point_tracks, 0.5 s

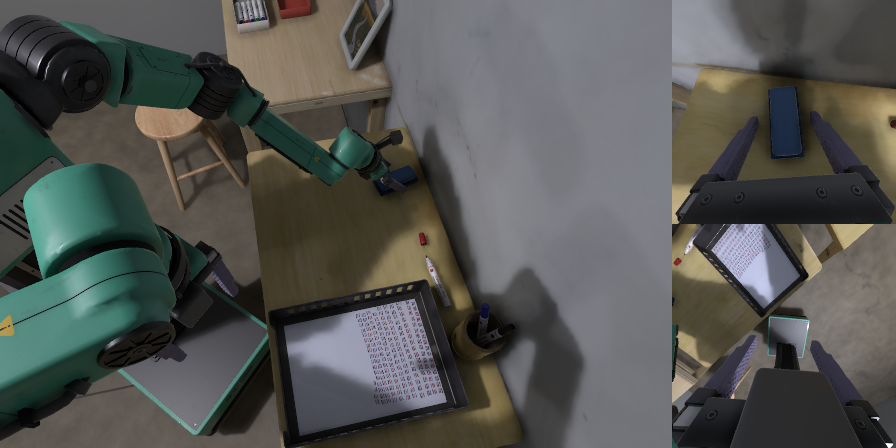R -155 111 454, 1 48 88, -55 74 -39, 80. L 151 -123 1002, 53 17 83, 42 80 -43, 76. Camera 854, -1 -48 -88
0: (161.3, 283.2, 0.349)
1: (230.5, 283.9, 0.474)
2: (172.0, 355.0, 0.435)
10: (372.3, 161.7, 0.903)
11: (402.6, 189.6, 0.982)
12: (384.5, 162.0, 1.023)

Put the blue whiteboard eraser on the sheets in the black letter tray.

0: (160.6, 283.0, 0.349)
1: (230.1, 283.7, 0.474)
2: (171.6, 354.8, 0.435)
10: (372.0, 161.4, 0.903)
11: (401.1, 187.5, 0.984)
12: (385.4, 163.5, 1.020)
